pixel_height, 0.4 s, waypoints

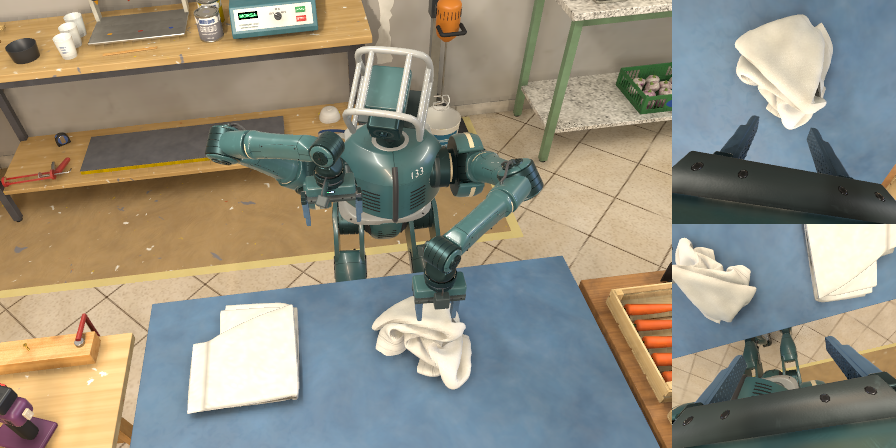R -66 964 960, 0 100 0, -100 0 -6, 110. L 163 1094 764, 0 100 0, 100 0 6, 68. Base. Camera 1289, -4 72 70, 100 6 0

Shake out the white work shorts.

R333217325 L416329157500500500486 B500500500
